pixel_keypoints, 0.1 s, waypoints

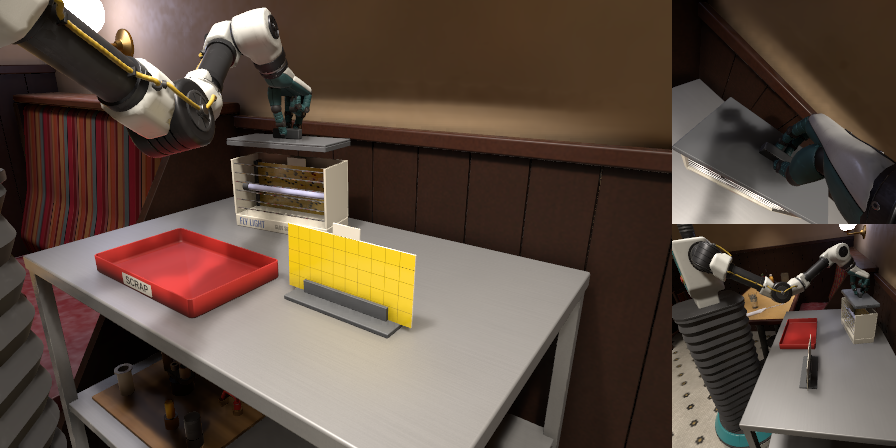R -109 -207 1046, 1 95 32, 48 -29 83, 10, tips 15 36 124, 24 60 126, 5 60 126, -10 42 56, -22 41 51. Base. Camera 367, -2 -95 -32

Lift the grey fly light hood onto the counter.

R446273500447358503453357496t506536481i496479491m500480490r500500500l501499500
